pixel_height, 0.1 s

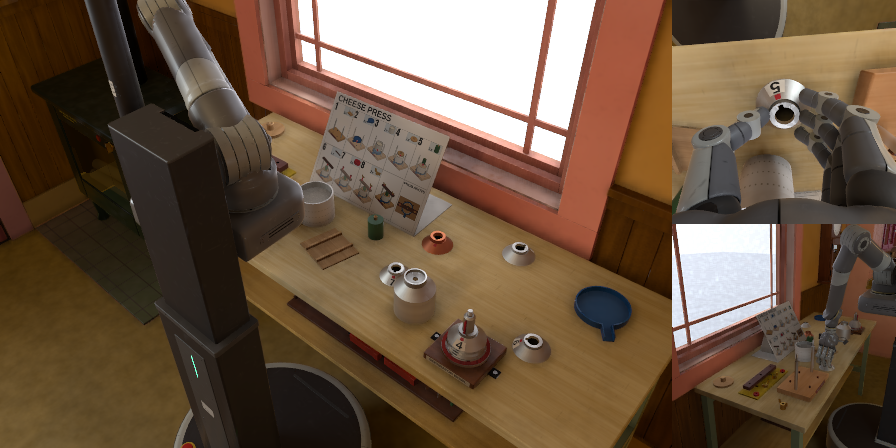R -265 1180 1406, -2 100 4, -64 -4 77, 39, tips 0 -31 175, 30 28 178, 0 31 178, -30 27 178. Base. Camera 1219, -3 64 76, 100 5 0

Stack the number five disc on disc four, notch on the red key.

R263224040500500500485t500504499i500499500m500494499r500500500 B500500500
